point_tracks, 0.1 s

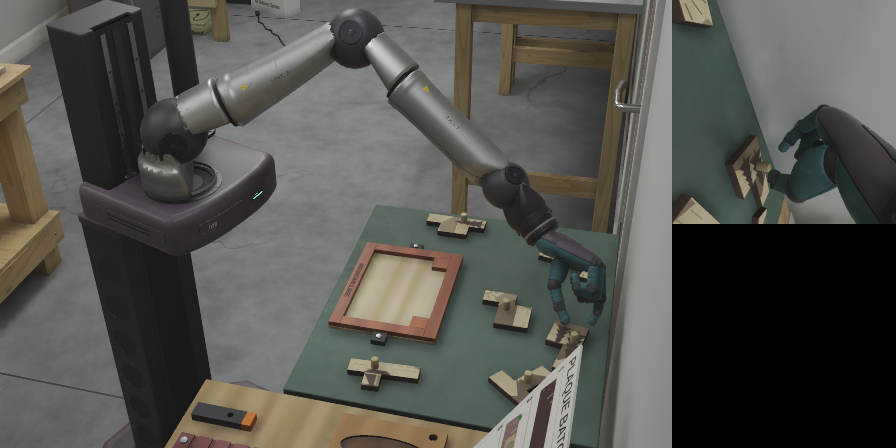R 381 145 1432, -3 99 -14, 98 0 -19, 14, tips 15 26 124, 15 67 126, 6 44 75, -10 40 66, -21 39 59. Base. Camera 982, -5 -83 -55
0: (577.6, 239.7, 1.449)
1: (566.9, 315.3, 1.435)
2: (589.3, 315.8, 1.429)
3: (0.015, 0.026, 0.124)
4: (0.015, 0.067, 0.126)
5: (0.006, 0.044, 0.075)
6: (-0.010, 0.040, 0.066)
7: (-0.021, 0.039, 0.059)
base: (0.000, 0.000, 0.000)

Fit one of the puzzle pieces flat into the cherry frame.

0: (578.2, 241.6, 1.444)
1: (565.9, 317.3, 1.432)
2: (588.4, 318.2, 1.424)
4: (0.015, 0.066, 0.125)
5: (0.006, 0.044, 0.074)
